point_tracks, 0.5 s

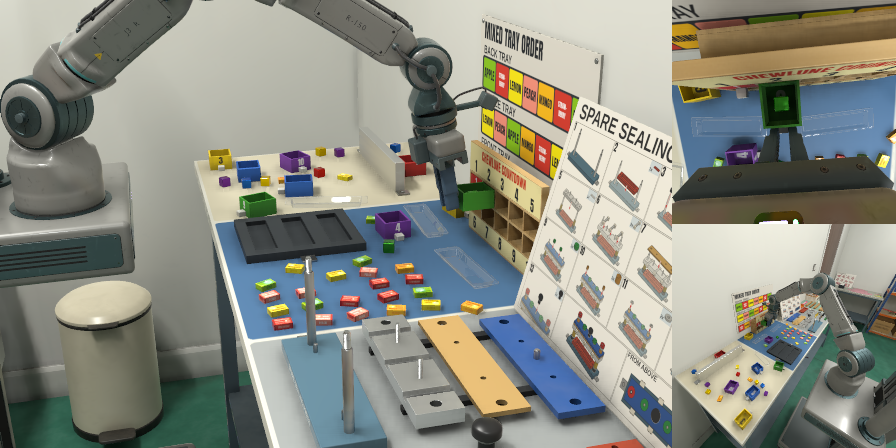R 180 -39 1420, 21 90 39, 24 34 -91, 13. Base. Camera 558, -3 -93 -36
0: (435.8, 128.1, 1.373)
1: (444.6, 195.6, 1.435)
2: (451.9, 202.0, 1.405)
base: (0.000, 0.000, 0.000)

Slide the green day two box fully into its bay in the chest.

0: (440.3, 127.6, 1.375)
1: (449.6, 195.6, 1.434)
2: (455.7, 200.8, 1.410)
